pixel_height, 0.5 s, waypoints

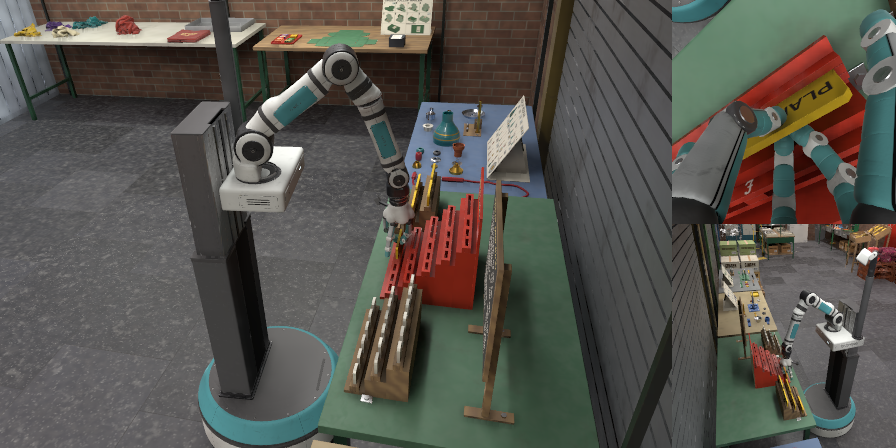R 172 1077 1585, 4 100 0, 97 -4 -22, 5, tips 0 -10 146, 90 -29 145, 6 9 146, -6 9 146, -90 -29 145. Base. Camera 1144, -2 54 84, 100 5 0

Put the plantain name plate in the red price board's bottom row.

R399238067500500500506t500496499i500500500m502503500r498504500l500500500 B500500500
